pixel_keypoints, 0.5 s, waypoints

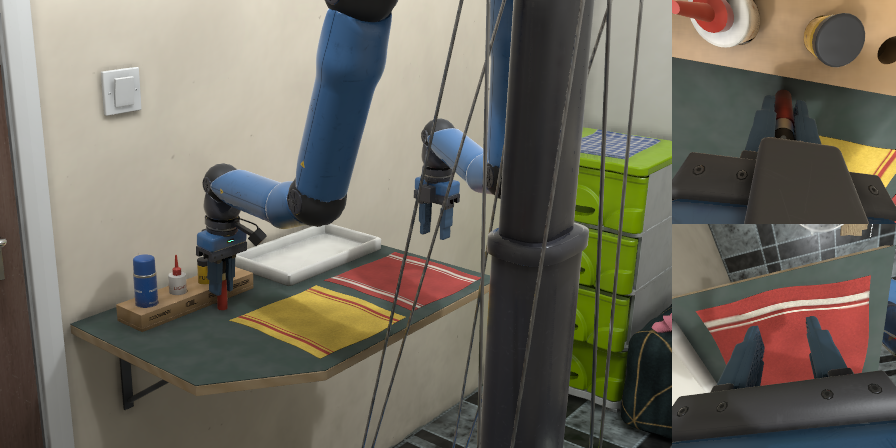R 227 16 2044, -1 95 31, 73 22 -65, 46. L -235 126 1822, -6 93 36, 66 -23 71, 20. Base. Camera 1547, 0 -95 -31

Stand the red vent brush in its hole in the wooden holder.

L398458519401535517391541521 B500500500
